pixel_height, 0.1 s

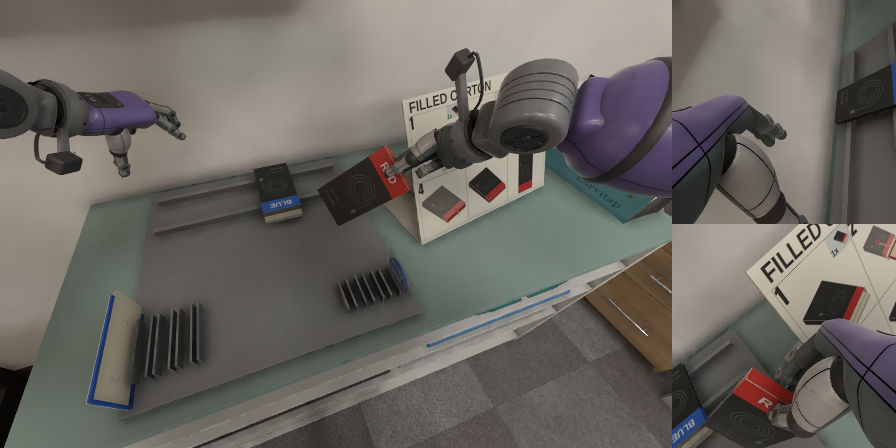R 102 297 381, -72 68 10, 47 38 79, 8, tips 15 34 124, 23 58 125, 7 58 125, -10 42 56. L -328 278 412, -24 90 37, -57 18 -81, 96, tips 15 10 124, 24 -103 125, 6 -104 126, -10 -40 66. Base. Head -19 49. Camera 489, 0 76 65, 100 0 0

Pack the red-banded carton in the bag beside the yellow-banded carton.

R414168198502490488492t502519493i498490496m499491495r500499500 L149165185493517501500t500500500i500499500m500500500r500500500 B500500500
